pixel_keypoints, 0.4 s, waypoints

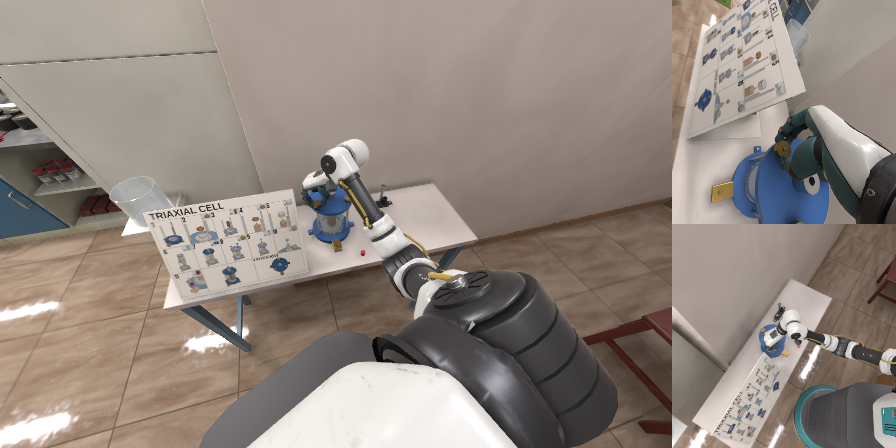R -64 -66 738, 0 64 77, -94 -25 21, 16, tips 3 31 122, 24 59 124, 6 64 125, -10 42 56, -22 42 51. Base. Head -35 50. Camera 714, 0 -64 -77

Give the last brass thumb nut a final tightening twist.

R477425501483469505477468498t517526490i498491497m500486494r500499500l500500500 B500500500
